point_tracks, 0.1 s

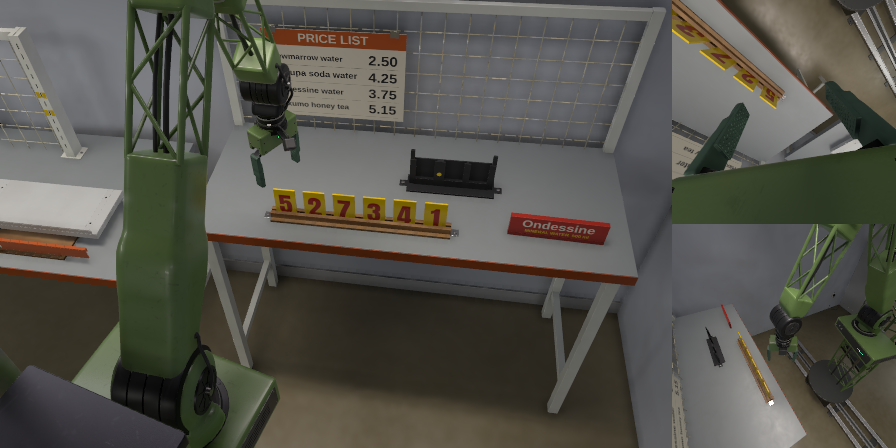R -138 -132 1448, 4 68 73, -67 56 -48, 104. Base. Camera 1239, -5 -68 -73
0: (271.4, 127.7, 1.360)
1: (295.7, 154.6, 1.478)
2: (258.4, 181.4, 1.418)
base: (0.000, 0.000, 0.000)

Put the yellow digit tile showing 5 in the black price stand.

0: (272.2, 127.8, 1.396)
1: (292.8, 152.5, 1.518)
2: (262.6, 181.8, 1.449)
